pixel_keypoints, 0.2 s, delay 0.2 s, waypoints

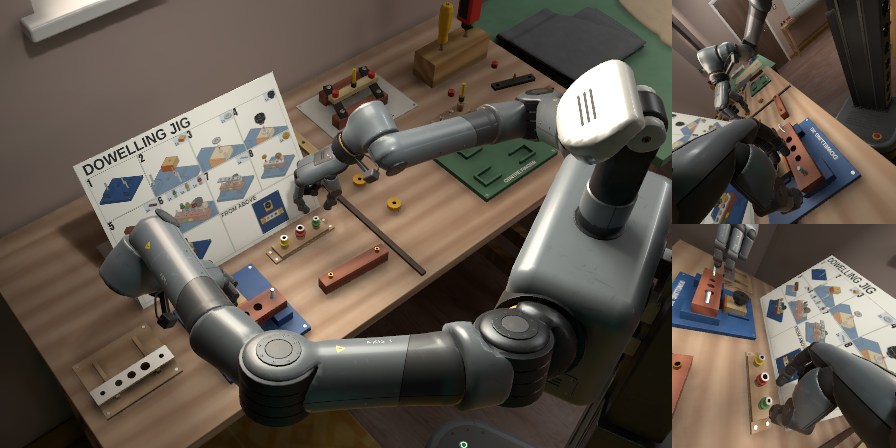R -39 -39 1534, 0 65 76, -100 1 -1, 14, tips 17 25 124, 25 67 125, 6 44 75, -13 40 66. L -216 152 1339, -1 65 76, -78 47 -41, 47, tips 17 -15 124, 26 -78 125, 6 -79 125, -13 -40 66. Base. Camera 1226, 1 -65 -76

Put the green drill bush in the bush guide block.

R479405500487469500473469500t500500500i500500499m500499500r500500500 L349580496352666490364618502t500500500i500500500m500499500r500500500 B500500500
